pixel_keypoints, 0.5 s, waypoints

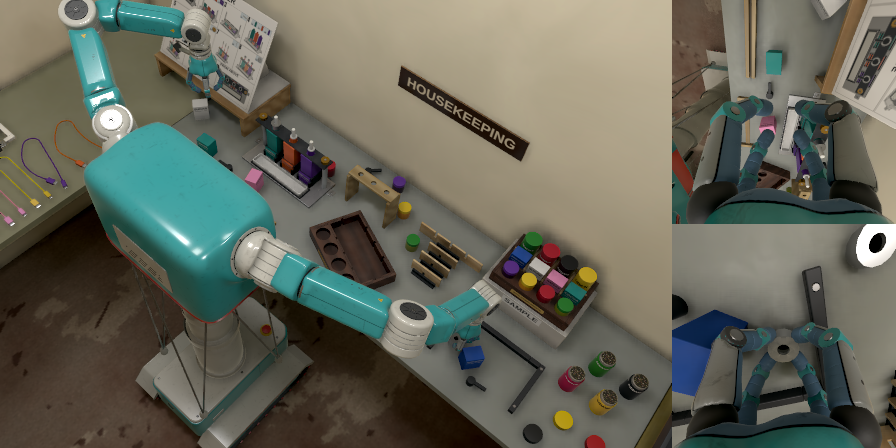R 321 304 1645, -14 58 80, 19 -78 60, 26, tips 0 -20 123, 19 0 122, 0 19 123, -20 0 122. L -373 -394 1786, -4 57 82, -21 -81 55, 35, tips 0 24 123, 24 0 123, 0 -24 123, -24 0 123. Base. Camera 1545, 4 -56 -83

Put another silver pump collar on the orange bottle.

R626597461613640466612624461t500513494i481500490m500480490r518500491 L365247500370288498372304501t500500500i500500500m500500500r500500500 B500500500
